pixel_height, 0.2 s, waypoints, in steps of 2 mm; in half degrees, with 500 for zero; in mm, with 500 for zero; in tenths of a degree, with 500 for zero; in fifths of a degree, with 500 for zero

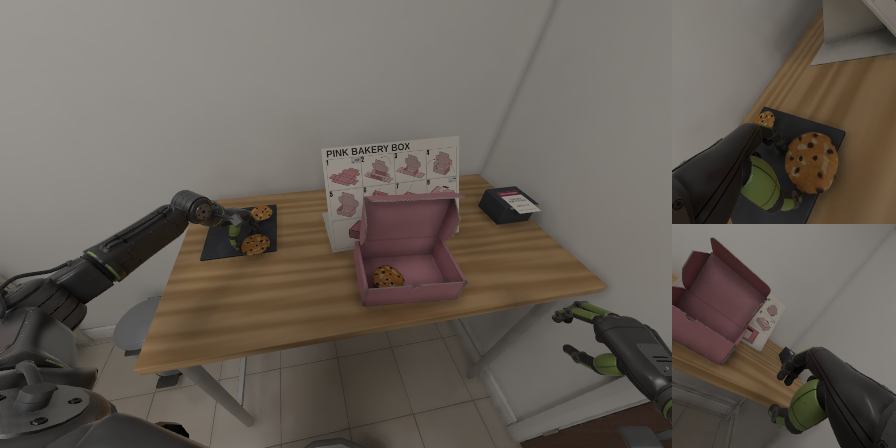R 414 443 199, 3 84 53, 2 -53 84, 35, tips 15 22 124, 24 72 125, 7 71 125, -10 40 67, -21 39 60. L -279 548 541, -1 100 0, -35 -1 -94, 58, tips 15 -10 125, 24 -84 125, 6 -83 125, -10 -40 66, -21 -39 60. Base. Head 17 42. Camera 1430, 0 67 74, 100 0 0

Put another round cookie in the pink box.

R567333493500500500499t500500500i500500500m500500500r500500500l501500500 L253238441500506499501t500500500i500500500m500500500r500500501l501500500
